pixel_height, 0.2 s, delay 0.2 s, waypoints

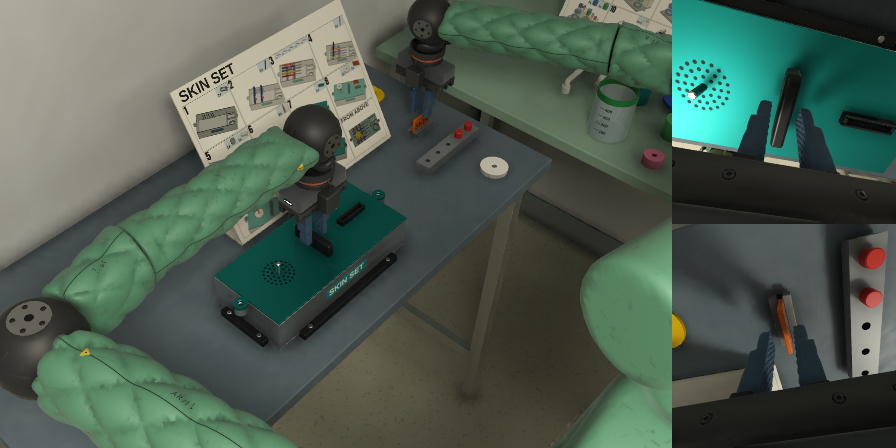R 186 1042 1365, 0 100 0, 75 0 -66, 20. L -27 996 967, 0 100 0, 67 0 74, 26. Camera 1099, 1 71 70, 100 -1 0

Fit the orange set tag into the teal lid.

R420116038500501500500 L287226154500501500500
